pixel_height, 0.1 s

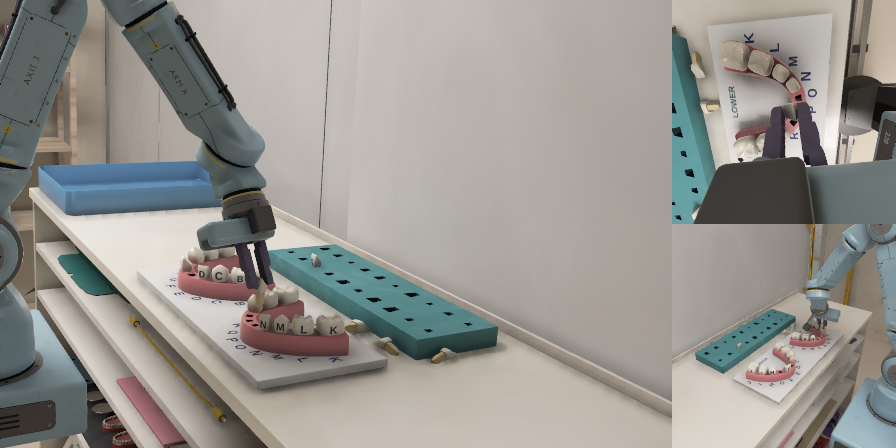R -83 362 1157, 31 88 -35, -78 2 -63, 14. Base. Camera 471, 1 23 97, 100 -6 0

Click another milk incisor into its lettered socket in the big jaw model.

R258289094497496499486
